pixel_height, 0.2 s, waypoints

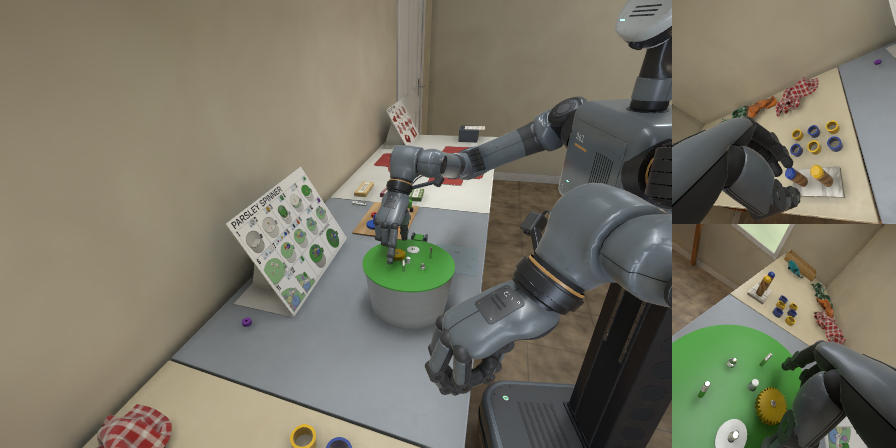R 115 497 792, 1 100 0, -54 1 -84, 69, tips 17 -11 122, 29 105 124, 6 44 75, -13 40 66. L 130 374 301, 1 100 1, 99 -1 12, 23, tips 16 -27 124, 25 -67 125, 6 -67 125, -13 -40 66. Base. Camera 662, -4 47 88, 100 7 0

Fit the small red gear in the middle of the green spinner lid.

R393233192500502501480t500517501i499489501m500500500r500500500 L467372289t500500500i500500500m500500500r500500499 B500500500
